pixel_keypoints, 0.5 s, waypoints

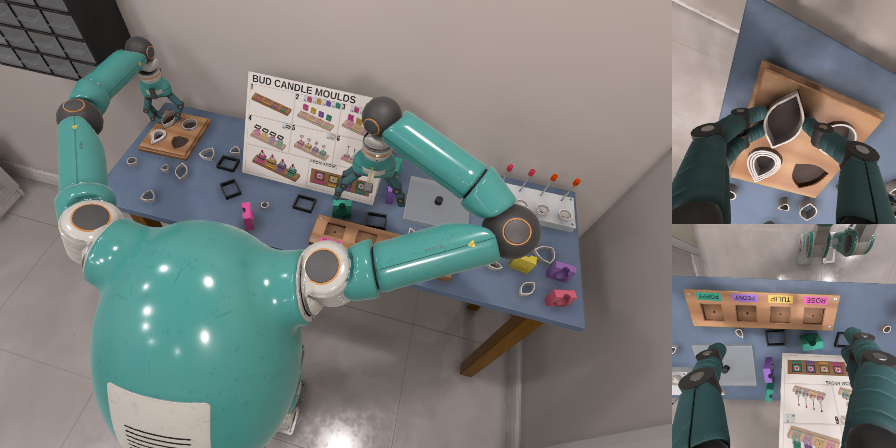R 76 -63 909, -3 55 83, -98 -17 8, 126, tips 0 -75 146, 12 74 147, -12 74 147. L -547 -350 1289, -2 56 83, 100 -6 7, 38, tips 0 28 145, 12 -26 146, -12 -28 146. Base. Camera 929, 3 -56 -83

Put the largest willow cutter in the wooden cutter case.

R538404500 L319291499342337499321338499t500505500i500495500m500495500 B500500500
